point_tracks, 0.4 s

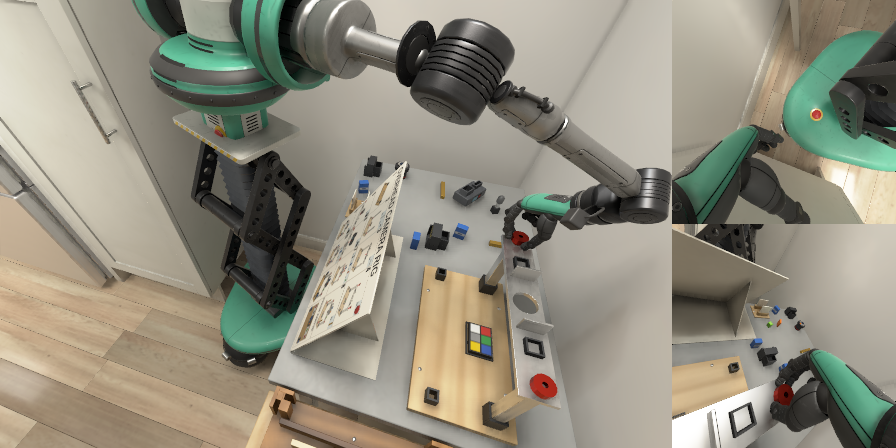R 384 30 640, -2 69 72, -40 -67 63, 24, tips 16 28 124, 24 64 125, 6 71 125, -10 40 66, -22 39 59. L -410 -28 1363, -48 85 22, -63 -16 -76, 96, tips 15 12 123, 21 -106 124, 4 -106 125, -13 -107 122, -28 -104 102. Base. Camera 1484, 3 -70 -72
0: (548.2, 193.5, 0.553)
1: (526.5, 244.8, 0.626)
2: (510.0, 230.0, 0.654)
3: (0.016, 0.028, 0.124)
4: (0.024, 0.064, 0.125)
5: (0.006, 0.071, 0.125)
6: (-0.010, 0.040, 0.066)
7: (-0.022, 0.039, 0.059)
10: (254.6, 193.4, 1.336)
11: (231.8, 214.4, 1.319)
12: (254.2, 219.0, 1.407)
13: (0.015, 0.012, 0.123)
14: (0.021, -0.106, 0.124)
15: (0.004, -0.106, 0.125)
16: (-0.013, -0.107, 0.122)
17: (-0.028, -0.104, 0.102)
base: (0.000, 0.000, 0.000)

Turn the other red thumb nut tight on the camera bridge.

0: (548.4, 193.4, 0.554)
1: (519.3, 240.7, 0.633)
2: (518.4, 234.0, 0.647)
3: (0.018, 0.058, 0.113)
4: (0.022, 0.049, 0.120)
5: (0.005, 0.055, 0.120)
6: (-0.010, 0.040, 0.061)
7: (-0.020, 0.040, 0.055)
10: (254.7, 193.4, 1.337)
11: (231.9, 214.4, 1.319)
12: (254.2, 218.9, 1.407)
base: (0.000, 0.000, 0.001)
